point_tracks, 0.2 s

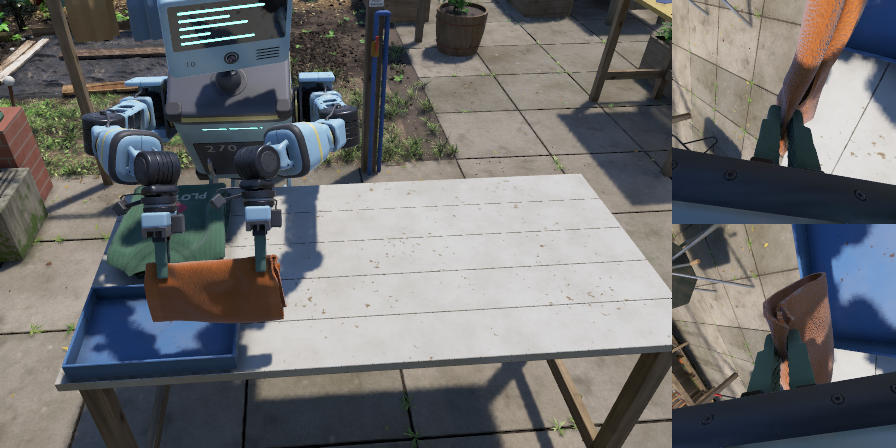R -348 96 1115, 4 100 7, -7 -7 100, 9. L -153 84 1125, 3 100 5, -7 -5 100, 9. Base. Camera 1798, 0 -78 -63
0: (159.0, 211.3, 1.106)
1: (161.1, 271.6, 1.100)
2: (164.5, 269.4, 1.129)
10: (258.0, 205.4, 1.119)
11: (260.7, 263.2, 1.139)
12: (259.8, 265.0, 1.111)
base: (0.000, 0.000, 0.000)

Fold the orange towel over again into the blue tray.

0: (159.0, 211.1, 1.106)
1: (161.2, 271.3, 1.102)
2: (164.4, 269.3, 1.128)
10: (257.9, 205.2, 1.119)
11: (260.5, 263.3, 1.137)
12: (259.7, 264.7, 1.113)
base: (0.001, -0.006, 0.000)
